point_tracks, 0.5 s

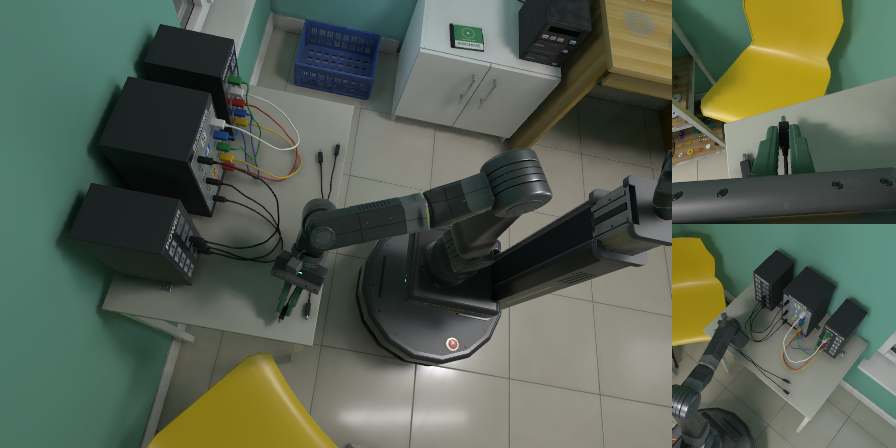R -113 188 915, -36 88 31, -92 -39 3, 11. Base. Camera 1754, 11 -36 -93
0: (302.5, 261.3, 0.878)
1: (290.7, 310.0, 0.915)
2: (278.0, 304.5, 0.916)
base: (0.000, 0.000, 0.000)

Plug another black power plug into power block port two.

0: (323.2, 234.7, 0.849)
1: (294.3, 278.2, 0.887)
2: (287.7, 271.9, 0.891)
